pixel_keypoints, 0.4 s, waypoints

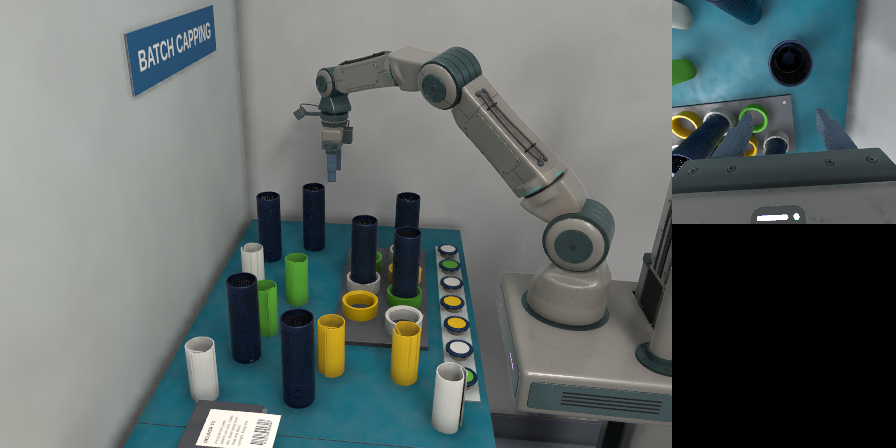R -4 -133 1510, 0 91 42, 14 -42 90, 76. Base. Camera 756, 0 -90 -43

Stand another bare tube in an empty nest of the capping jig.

R476356516474434517480415516
